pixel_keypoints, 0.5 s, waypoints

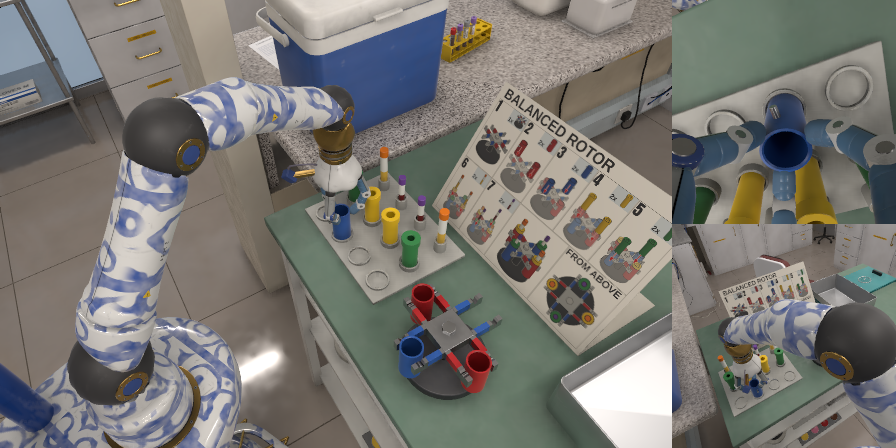R 9 -28 1048, 6 65 76, 35 -72 59, 33, tips 0 -23 147, 22 13 147, -22 13 147. Camera 1741, -7 -65 -76

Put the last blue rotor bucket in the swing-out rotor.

R500388453501467463509446455t500507498i491494497m508496498
